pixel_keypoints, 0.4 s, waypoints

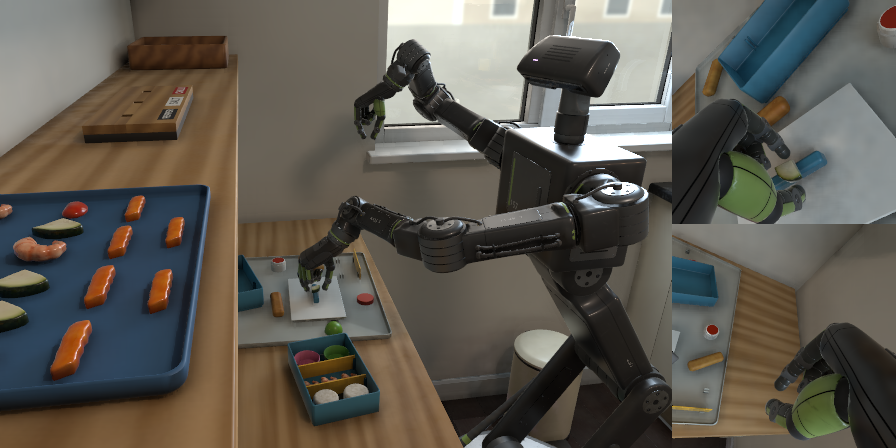R 84 -233 1460, 0 92 39, -97 -10 23, 2, tips 15 35 124, 16 59 126, 7 44 74, -10 41 66, -21 39 59. L -50 154 1398, 1 92 39, 99 -6 11, 17, tips 15 -25 124, 15 -69 125, 7 -44 75, -10 -40 66, -21 -39 59. Base. Camera 740, 0 -92 -40

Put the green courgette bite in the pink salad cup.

R532295500536365499526364501t500499500i500500500m500500500r500500500l500500500 L478525499485590500473591500t501495500i500504500m500500500r500500500l500500500 B500500500
